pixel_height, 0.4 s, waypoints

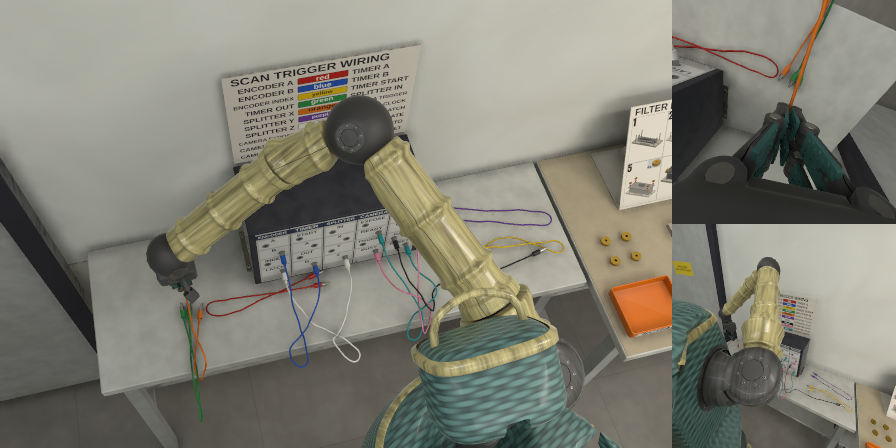R -302 1543 722, -6 97 23, -96 1 -27, 3. Base. Camera 1729, 3 87 49, 100 -3 0

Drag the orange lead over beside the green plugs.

R173250169501501500498 B500500500
